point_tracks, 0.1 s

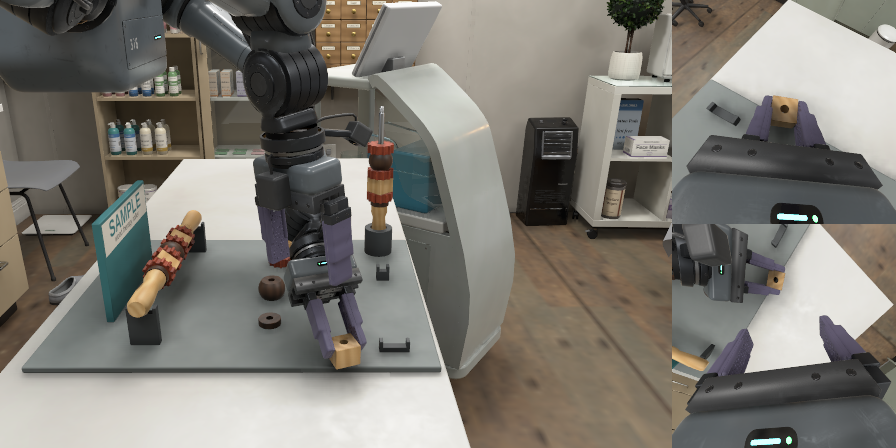R -33 42 697, 9 93 36, 72 19 -67, 94. L 9 156 791, 29 83 -48, -93 13 -34, 33. Camera 476, 0 -93 -36
0: (294.3, 159.4, 0.654)
1: (274.5, 248.7, 0.735)
2: (342.3, 271.4, 0.659)
10: (316.6, 263.5, 0.849)
11: (322.8, 346.0, 0.782)
12: (360.5, 338.0, 0.800)

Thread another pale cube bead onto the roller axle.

0: (294.6, 159.3, 0.654)
1: (274.8, 248.6, 0.736)
2: (342.6, 271.2, 0.659)
10: (317.0, 237.1, 0.846)
11: (336.2, 315.2, 0.785)
12: (350.3, 312.4, 0.792)
